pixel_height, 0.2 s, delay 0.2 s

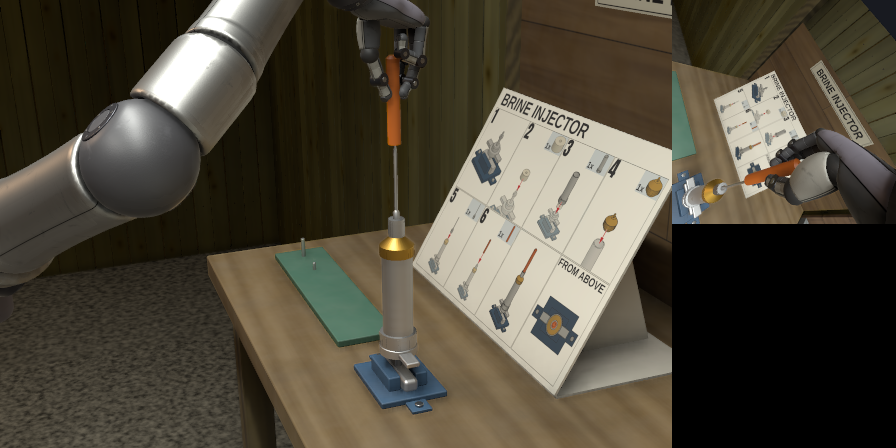R 54 192 954, 6 100 -1, 76 -4 64, 6, tips 13 28 104, 20 47 105, 6 46 105, -9 36 47. Base. Camera 541, -1 34 94, 100 4 0

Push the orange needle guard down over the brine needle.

R393097339500500500494t501513496i498493497m499494497r500500500 B500500500
